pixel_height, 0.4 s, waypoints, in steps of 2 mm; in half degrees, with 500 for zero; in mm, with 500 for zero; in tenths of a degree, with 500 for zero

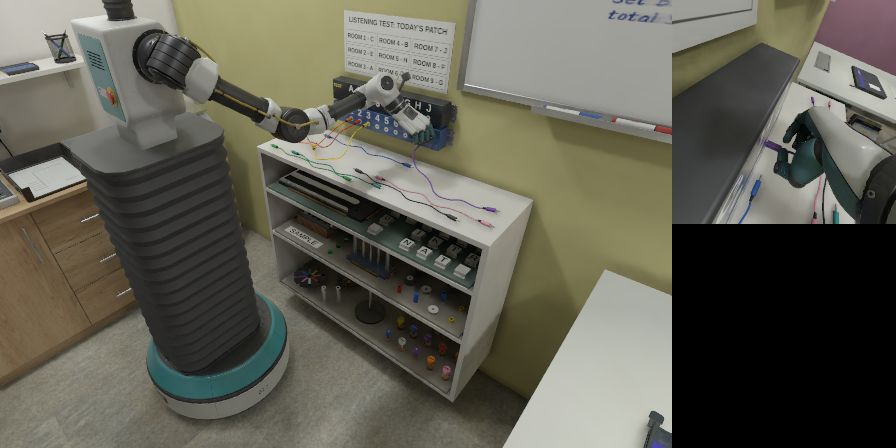R 257 576 1248, 23 94 25, 75 -1 -66, 1, tips 18 36 106, 18 60 108, 6 43 74, -10 40 66, -21 39 59. Base. Camera 1549, -2 58 81, 100 3 0

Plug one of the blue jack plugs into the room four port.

R421145491492461493499t500497500i501492500m500500501r500500500l500500500 B500500500
